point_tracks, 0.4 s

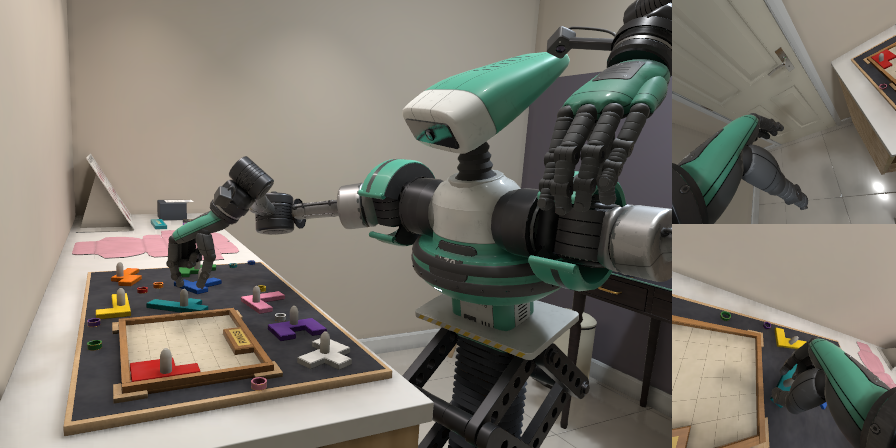R -269 104 920, -6 99 15, -99 -7 9, 12, tips 15 28 124, 15 66 126, 7 44 74, -10 40 66, -22 39 59. L 243 -28 493, -4 99 16, 77 -7 63, 96, tips 15 12 123, 21 -106 124, 4 -106 125, -13 -107 122, -28 -104 102. Base. Camera 348, 4 -99 -16
0: (190.4, 215.1, 0.902)
1: (197.8, 280.2, 0.919)
2: (181.0, 278.7, 0.922)
3: (0.015, 0.028, 0.124)
4: (0.015, 0.066, 0.126)
5: (0.007, 0.044, 0.074)
6: (-0.010, 0.040, 0.066)
7: (-0.022, 0.039, 0.059)
10: (597.0, 69.0, 0.474)
11: (606.7, 193.0, 0.529)
12: (552.0, 196.8, 0.456)
13: (0.015, 0.012, 0.123)
14: (0.021, -0.106, 0.124)
15: (0.004, -0.106, 0.125)
16: (-0.013, -0.107, 0.122)
17: (-0.028, -0.104, 0.102)
base: (0.000, 0.000, 0.000)

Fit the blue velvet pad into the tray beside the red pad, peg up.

0: (195.7, 207.7, 1.002)
1: (202.3, 266.8, 1.016)
2: (188.7, 264.9, 1.026)
6: (-0.010, 0.040, 0.065)
7: (-0.021, 0.039, 0.059)
10: (596.7, 68.8, 0.474)
11: (606.6, 192.9, 0.529)
12: (551.8, 196.7, 0.456)
